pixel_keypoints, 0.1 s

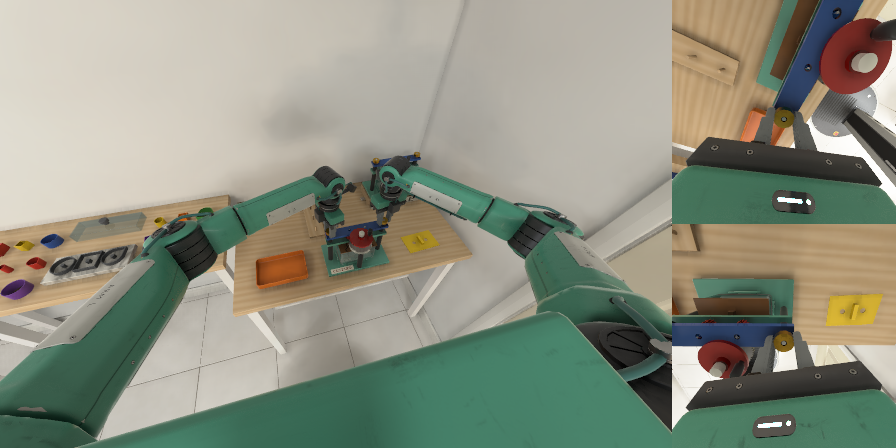R 172 -15 806, 0 66 75, 90 -32 28, 27. L -21 23 773, -1 66 75, 49 66 -57, 27. Base. Camera 1585, 0 -66 -75

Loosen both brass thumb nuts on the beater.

R552455501545495502548490499 L492471498495510512491507486 B500500500
